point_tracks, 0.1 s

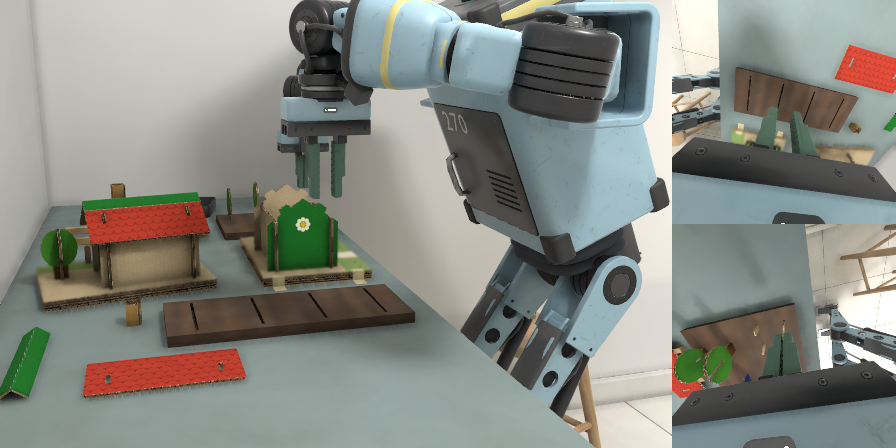R -77 -96 1577, -1 97 24, 96 -5 27, 1. L -14 -48 919, 0 97 24, -96 7 -28, 20. Base. Camera 361, 1 -97 -24
0: (302.0, 129.5, 1.549)
1: (297.4, 181.7, 1.575)
2: (306.3, 181.3, 1.580)
10: (324.5, 97.2, 0.890)
11: (310.3, 188.2, 0.913)
12: (338.7, 186.7, 0.924)
base: (0.000, 0.000, 0.000)

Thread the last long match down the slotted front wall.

0: (303.0, 118.5, 1.509)
1: (298.5, 172.2, 1.535)
2: (307.3, 171.9, 1.540)
10: (324.5, 97.3, 0.889)
11: (310.3, 188.3, 0.913)
12: (338.7, 186.8, 0.924)
